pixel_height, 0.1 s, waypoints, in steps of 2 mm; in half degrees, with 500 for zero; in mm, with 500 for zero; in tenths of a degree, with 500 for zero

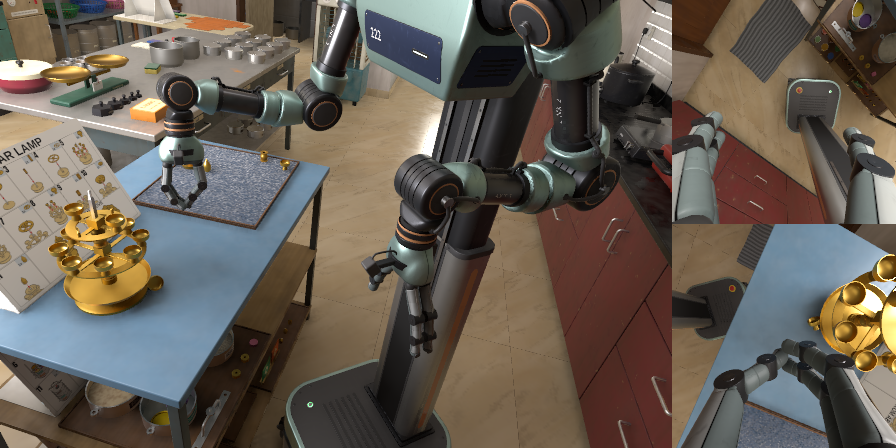R -277 535 847, 5 98 -20, -97 0 -26, 0, tips 0 -4 145, 12 6 146, -12 4 146. L 152 510 528, 0 100 0, -43 0 90, 126, tips 0 75 145, 12 -74 147, -12 -74 147. Base. Camera 1526, 6 55 83, 99 -10 0

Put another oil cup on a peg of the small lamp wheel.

R185201496499501499500t500502499i500498500m500498499 L395312508500499499500 B500500500
